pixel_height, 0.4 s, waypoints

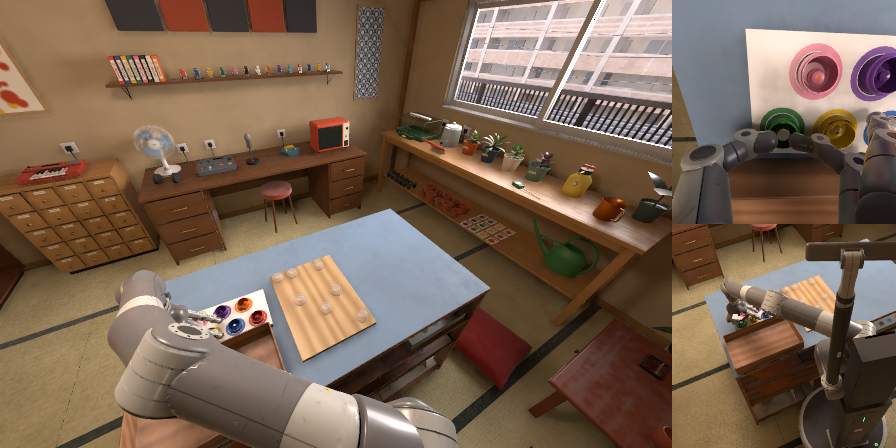R -508 803 398, 2 100 1, 91 -2 41, 13, tips 0 -20 158, 30 111 168, 0 16 160, -30 111 167. Base. Camera 853, 0 61 79, 100 0 0

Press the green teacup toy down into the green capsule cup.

R183340050500500500509t500497500i500511492m500505500r500510492
